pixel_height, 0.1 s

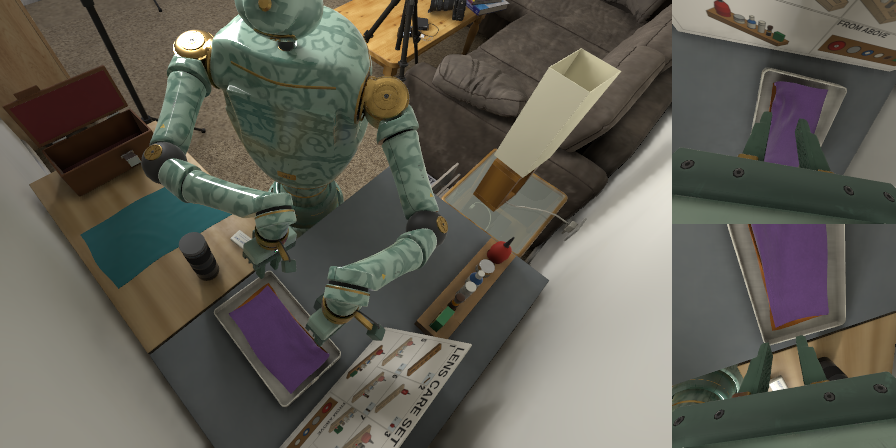R -116 792 360, -15 98 -13, -72 -20 -67, 30. L 25 791 208, -15 98 -14, -71 -21 -67, 30. Base. Camera 935, 5 85 53, 100 -6 0

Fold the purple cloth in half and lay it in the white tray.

R266267146500500500500 L325333148500500500500 B500500500
